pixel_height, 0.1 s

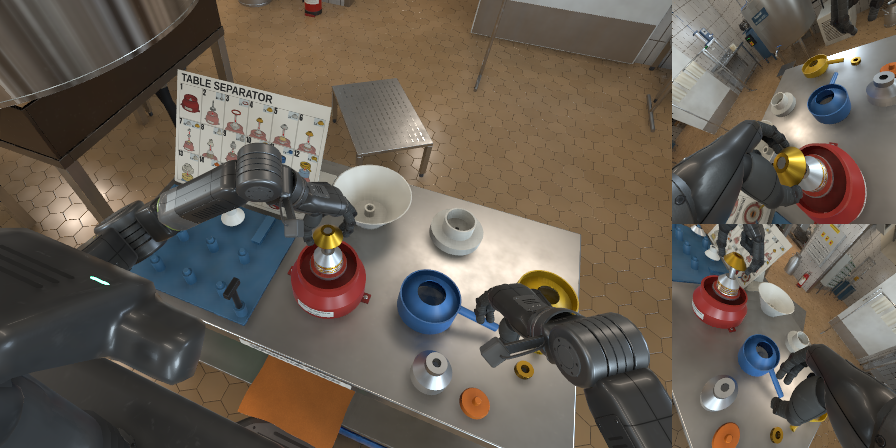R 260 616 255, 0 100 1, -13 -1 99, 26, tips 15 26 124, 24 67 125, 7 67 125, -10 41 66, -21 40 59. L -10 621 451, 0 100 0, -92 0 -39, 56, tips 15 -10 125, 24 -81 126, 6 -80 125, -10 -40 63, -21 -39 57. Base. Camera 810, 1 79 61, 100 -1 0

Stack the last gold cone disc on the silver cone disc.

R490328194500500500501t500500500i501501500m500500500r500500499l500500499 L327234188500500501485t500497500i500501500m500502500r500500500l500500501 B500500500
